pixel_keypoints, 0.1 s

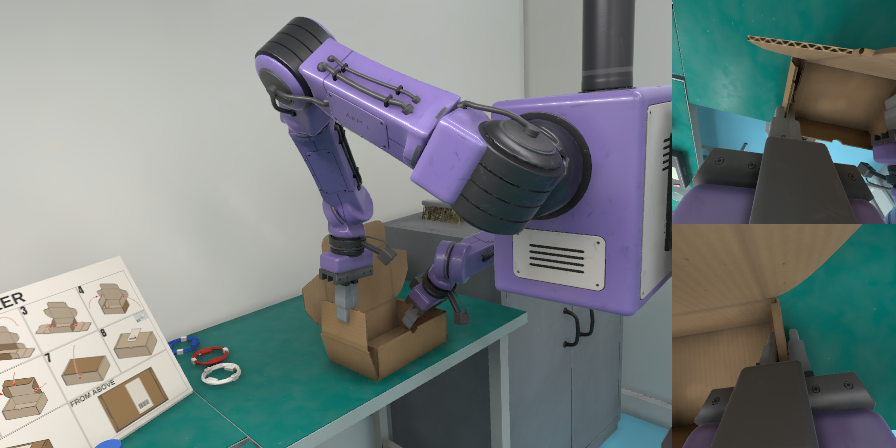R 173 216 1181, -30 67 68, 73 -29 61, 16. L 18 170 990, -2 98 22, 74 -13 66, 2. Base. Camera 504, -9 -97 -21

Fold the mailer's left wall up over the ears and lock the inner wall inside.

R597603502571651506579642502 L496544478509627496491639482
